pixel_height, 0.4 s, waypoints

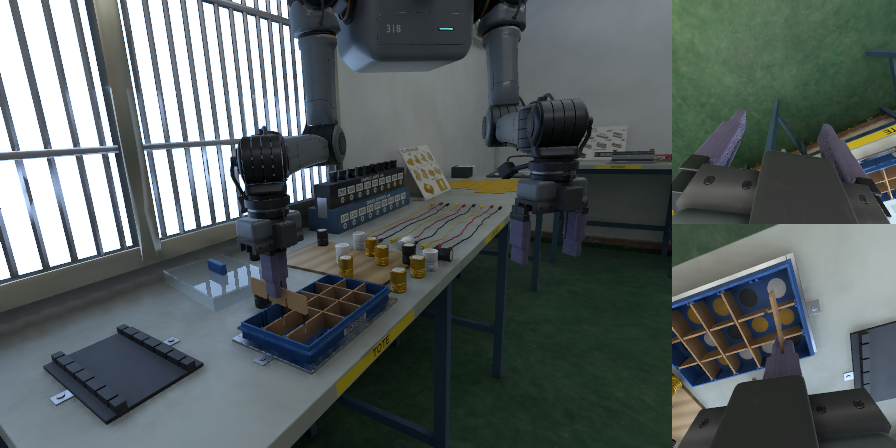R -112 238 562, 0 100 -1, -67 0 -74, 2. L 341 211 590, 0 100 0, -97 0 -25, 94. Base. Camera 332, -1 24 97, 100 6 0

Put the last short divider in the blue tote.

R291302066500487499498 L545251121 B500500500
